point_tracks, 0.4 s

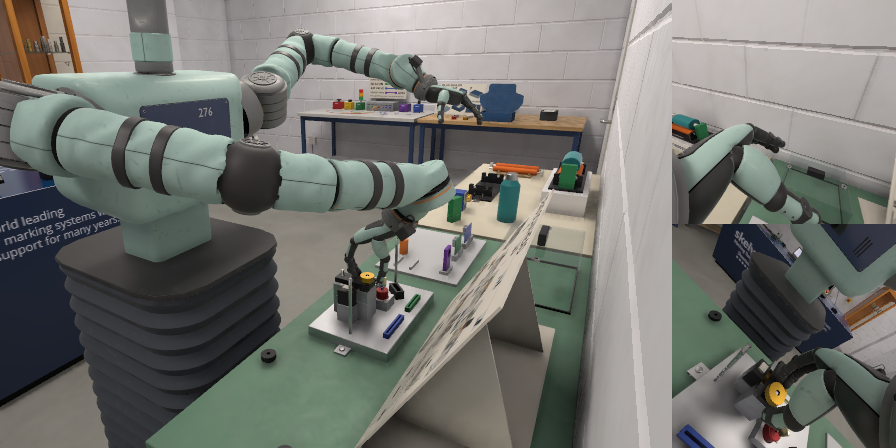R 58 92 772, 2 94 35, -85 -17 51, 35, tips 12 16 104, 20 63 105, 5 63 105. L 290 -244 987, 13 87 -48, -99 7 -13, 81, tips 13 9 104, 18 -86 105, 4 -88 105. Base. Camera 469, -2 -93 -36
0: (367.4, 211.1, 0.730)
1: (380.5, 277.0, 0.758)
2: (353.9, 270.0, 0.786)
3: (0.012, 0.016, 0.104)
4: (0.020, 0.063, 0.105)
5: (0.005, 0.063, 0.105)
10: (446.5, 81.8, 1.045)
11: (439.0, 119.0, 0.981)
12: (480.0, 117.3, 0.994)
13: (0.013, 0.009, 0.104)
14: (0.018, -0.086, 0.105)
15: (0.004, -0.088, 0.105)
base: (0.000, 0.000, 0.000)

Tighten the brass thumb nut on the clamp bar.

0: (367.4, 211.3, 0.729)
1: (377.0, 276.3, 0.761)
2: (357.1, 271.0, 0.782)
3: (0.012, 0.024, 0.105)
4: (0.020, 0.056, 0.105)
5: (0.005, 0.056, 0.105)
10: (446.5, 81.7, 1.044)
11: (439.0, 119.0, 0.980)
12: (480.0, 117.2, 0.993)
13: (0.013, 0.009, 0.103)
14: (0.018, -0.088, 0.105)
15: (0.004, -0.087, 0.105)
